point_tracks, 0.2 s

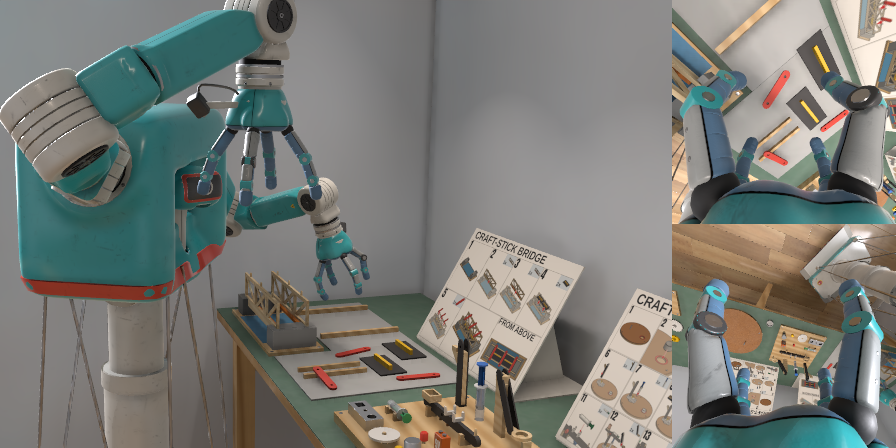R -97 -45 1077, -2 98 18, 13 -18 98, 126, tips 0 -73 123, 72 0 123, 0 72 123, -72 0 123. L 22 137 1898, 28 92 27, 83 -38 41, 96, tips 0 55 123, 55 0 123, 0 -55 123, -55 0 123. Base. Camera 633, 2 -98 -18
0: (258.9, 92.2, 1.055)
1: (244.9, 196.1, 1.006)
2: (270.1, 180.4, 1.148)
3: (0.000, -0.073, 0.123)
4: (0.072, 0.000, 0.123)
5: (0.000, 0.072, 0.123)
6: (-0.072, 0.000, 0.123)
10: (329.3, 235.0, 1.866)
11: (365.8, 273.6, 1.922)
12: (322.9, 294.7, 1.874)
13: (0.000, 0.055, 0.123)
14: (0.055, 0.000, 0.123)
15: (0.000, -0.055, 0.123)
16: (-0.055, 0.000, 0.123)
base: (0.000, 0.000, 0.000)

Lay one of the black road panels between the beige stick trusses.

0: (259.0, 92.2, 1.055)
1: (244.9, 196.2, 1.005)
2: (270.1, 180.4, 1.148)
10: (345.2, 239.8, 1.843)
11: (381.7, 284.8, 1.876)
12: (330.6, 297.0, 1.869)
